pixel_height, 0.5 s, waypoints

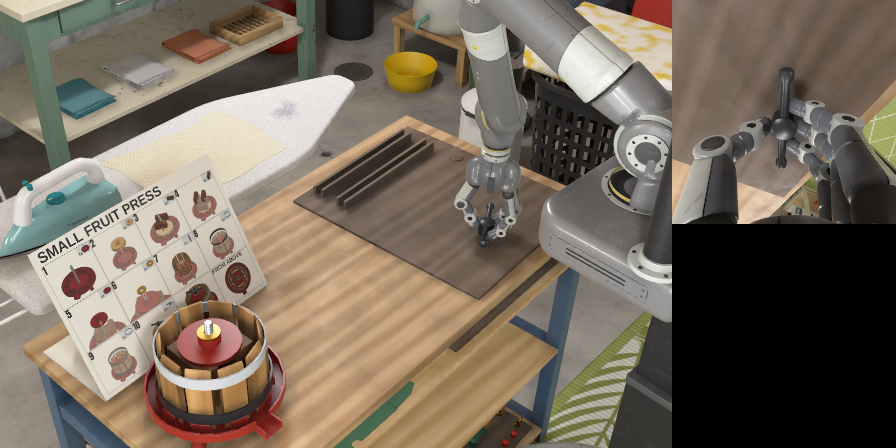R 330 1222 1604, 0 100 0, 97 0 -24, 28, tips 0 -28 175, 30 13 178, 0 24 178, -30 13 178. Base. Camera 1266, 0 61 79, 100 0 0

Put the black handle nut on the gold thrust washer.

R477219068500486500485t500524491i500487495m500487496r500487495 B500500500
